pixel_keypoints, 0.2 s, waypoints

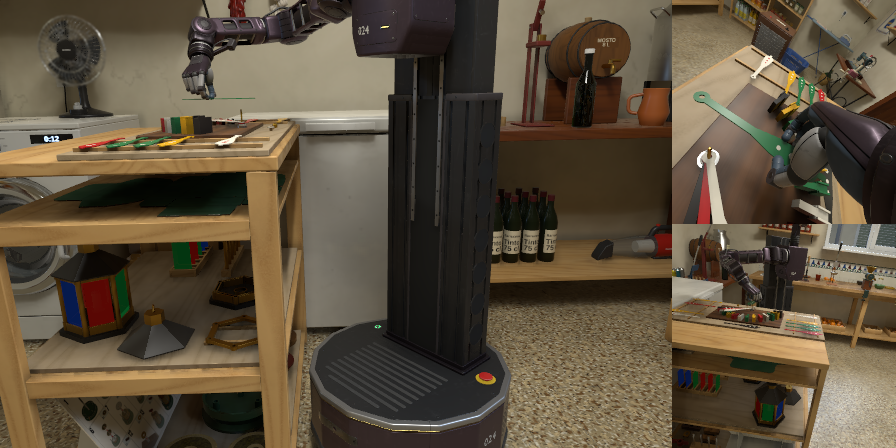R -322 -312 1230, 18 95 24, -13 27 -96, 14, tips 13 16 91, 15 50 92, 5 36 58, -8 35 51, -18 33 47. Base. Camera 944, -2 -96 -27

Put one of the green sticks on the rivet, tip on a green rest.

R365244552378315543371315551t501502499i501497498m500500501r500500500l501500501 B500500500
